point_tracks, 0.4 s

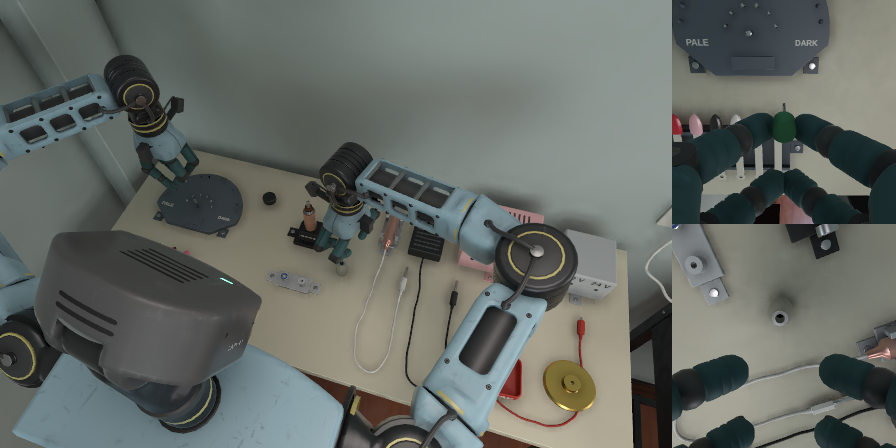R 22 38 911, 2 55 83, 62 -66 42, 31, tips 19 -24 109, 19 24 109, -19 23 109, -19 -23 109. L -309 -92 897, 2 55 83, 95 24 -18, 8, tips 18 12 130, 19 -12 131, -19 -6 130, -19 6 130. Base. Camera 901, -2 -56 -83
0: (346.1, 206.9, 0.811)
1: (338.1, 251.6, 0.900)
2: (354.0, 233.8, 0.922)
3: (0.019, -0.024, 0.109)
4: (0.019, 0.024, 0.109)
5: (-0.019, 0.023, 0.109)
6: (-0.019, -0.023, 0.109)
10: (153.4, 130.5, 0.797)
11: (181.1, 176.9, 0.895)
12: (168.4, 173.7, 0.900)
13: (0.018, 0.012, 0.130)
14: (0.019, -0.012, 0.131)
15: (-0.019, -0.006, 0.130)
16: (-0.019, 0.006, 0.130)
base: (0.000, 0.000, 0.000)

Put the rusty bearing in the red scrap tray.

0: (312.0, 167.9, 0.844)
1: (307.7, 215.1, 0.932)
2: (323.7, 198.8, 0.954)
10: (153.3, 130.4, 0.798)
11: (179.2, 176.3, 0.896)
12: (170.0, 174.0, 0.900)
13: (0.018, 0.004, 0.127)
14: (0.017, 0.002, 0.125)
15: (-0.019, 0.006, 0.124)
16: (-0.019, -0.006, 0.124)
